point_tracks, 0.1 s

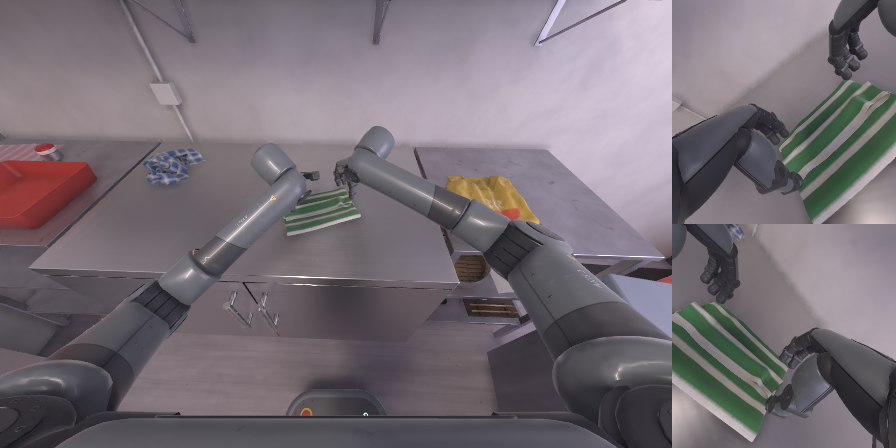R 33 -117 726, 1 66 75, -43 -67 60, 57, tips 17 10 124, 27 84 125, 6 84 125, -16 84 121. L -134 -77 690, -1 66 75, 15 74 -65, 58, tips 17 -10 124, 27 -84 124, 6 -84 125, -16 -84 121. Base. Head 0 49. Camera 553, 0 -66 -75
0: (346.3, 153.7, 0.636)
1: (350.8, 193.9, 0.702)
2: (339.9, 180.2, 0.749)
3: (0.017, 0.010, 0.124)
4: (0.027, 0.084, 0.125)
5: (0.006, 0.084, 0.125)
6: (-0.016, 0.084, 0.121)
10: (285.3, 164.6, 0.600)
11: (291.8, 206.7, 0.665)
12: (291.1, 189.7, 0.715)
13: (0.017, -0.010, 0.124)
14: (0.027, -0.084, 0.124)
15: (0.006, -0.084, 0.125)
16: (-0.016, -0.084, 0.121)
base: (0.000, 0.000, 0.000)
head: (0.000, 0.849)

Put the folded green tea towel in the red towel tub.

4: (0.026, 0.083, 0.124)
5: (0.006, 0.084, 0.124)
6: (-0.015, 0.084, 0.121)
10: (285.3, 164.7, 0.600)
11: (291.8, 206.8, 0.665)
12: (291.1, 189.8, 0.715)
13: (0.017, -0.009, 0.124)
16: (-0.016, -0.083, 0.121)
head: (0.009, 0.846)
